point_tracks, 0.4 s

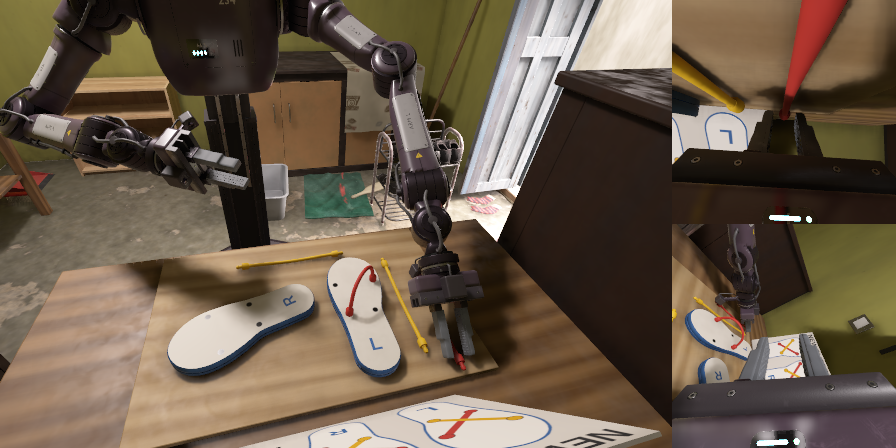R -165 -83 548, 94 24 -23, -7 -52 -85, 36. L 197 202 539, 12 94 -31, 98 -8 16, 25. Camera 511, 3 -79 -61
0: (174.7, 158.7, 0.575)
1: (240.5, 183.4, 0.572)
2: (229.4, 161.6, 0.524)
10: (440.3, 274.4, 0.576)
11: (469.5, 345.8, 0.542)
12: (443.6, 349.6, 0.535)

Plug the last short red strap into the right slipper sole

0: (174.7, 158.5, 0.576)
1: (240.5, 183.3, 0.572)
2: (229.4, 161.4, 0.524)
10: (439.0, 276.9, 0.579)
11: (467.3, 348.0, 0.546)
12: (443.7, 351.7, 0.539)
